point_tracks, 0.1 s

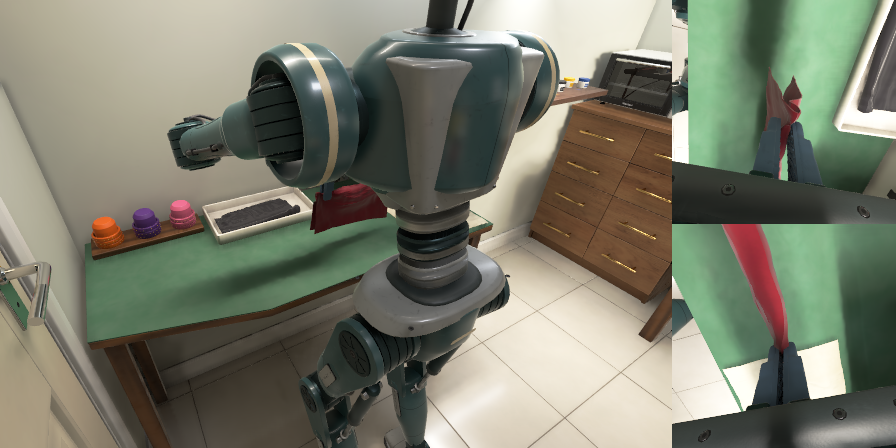R 127 -124 1033, -7 78 62, -48 -57 66, 2. L -27 -79 954, -10 76 64, -49 -60 63, 9. Base. Camera 1374, 2 -83 -55
0: (387.0, 139.4, 0.959)
1: (382.6, 180.8, 1.026)
2: (378.1, 176.9, 1.041)
10: (329.0, 151.3, 0.878)
11: (322.1, 189.4, 0.963)
12: (327.3, 195.5, 0.945)
base: (0.000, 0.000, 0.000)

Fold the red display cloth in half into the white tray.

0: (384.6, 139.0, 0.954)
1: (379.5, 180.1, 1.024)
2: (374.9, 175.8, 1.039)
10: (325.9, 150.8, 0.874)
11: (318.7, 188.5, 0.960)
12: (323.6, 194.5, 0.943)
